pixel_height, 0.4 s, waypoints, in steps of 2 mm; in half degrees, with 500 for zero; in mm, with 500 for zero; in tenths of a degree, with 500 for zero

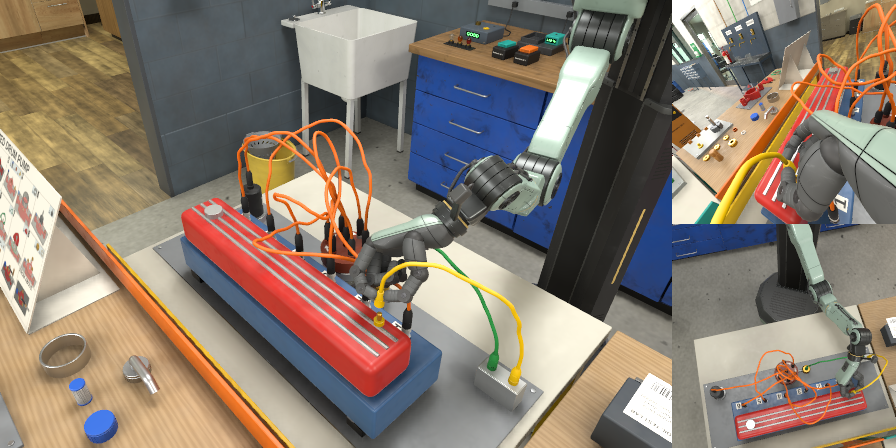R 63 568 564, -30 64 -70, -83 18 52, 0, tips 16 44 127, 25 69 131, 8 54 76, -13 52 68. Base. Camera 1618, 0 59 81, 100 1 0

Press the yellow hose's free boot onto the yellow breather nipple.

R377311515495503495500t510529482i505469477m500500500r500500500 B500500500
